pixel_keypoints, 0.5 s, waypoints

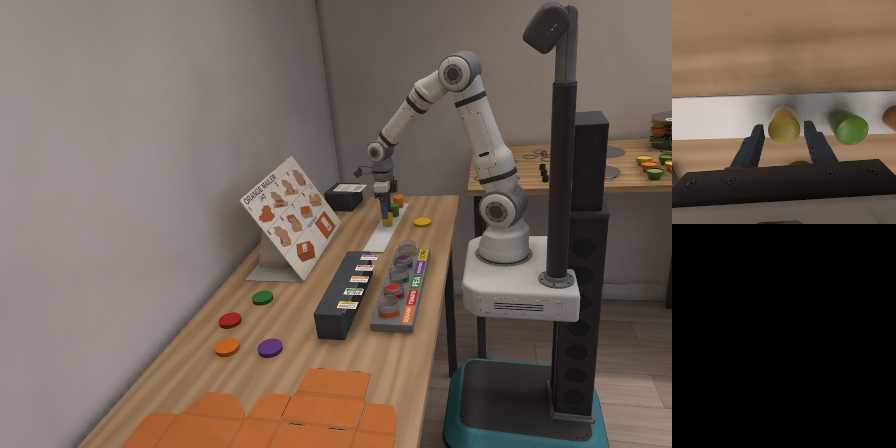R 174 -40 1745, 13 91 40, 27 -42 87, 49. Base. Camera 730, -13 -91 -39

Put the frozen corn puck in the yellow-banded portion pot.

R546425496547479500550469493 B500500500
